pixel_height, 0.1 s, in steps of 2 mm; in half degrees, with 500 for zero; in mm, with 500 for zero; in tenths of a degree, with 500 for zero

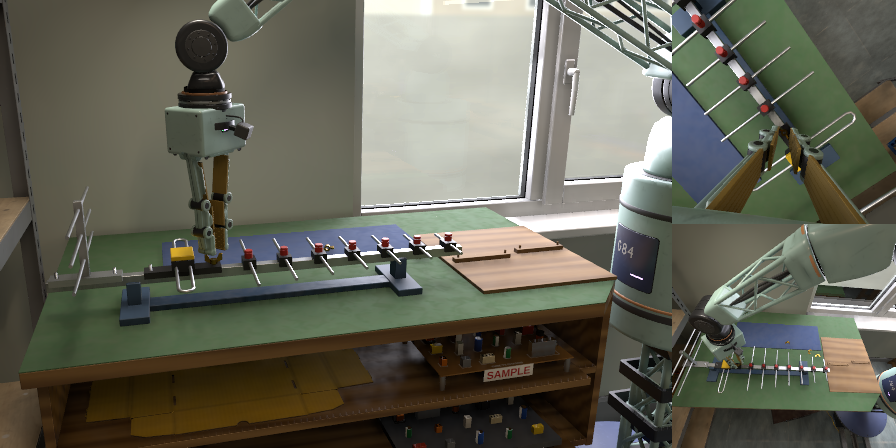R -221 371 1117, 0 100 0, -49 0 -87, 22. Base. Camera 1293, 0 29 96, 100 0 0

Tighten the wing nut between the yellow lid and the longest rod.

R212238461499457500500 B500500500
